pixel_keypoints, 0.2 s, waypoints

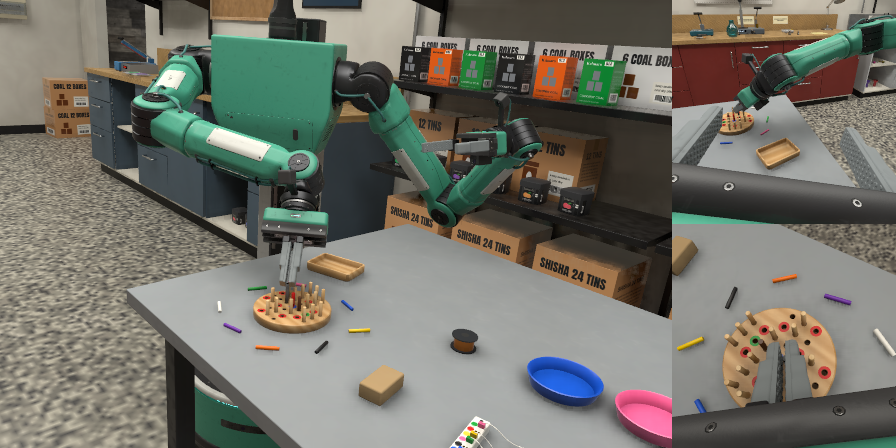R -80 90 924, -9 87 -49, -100 -9 3, 4. L 224 -158 1154, -91 15 -39, -41 -14 90, 110. Camera 435, 7 -95 -31

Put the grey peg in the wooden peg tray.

R462467494459559494447558494 L652377500588385500625386500
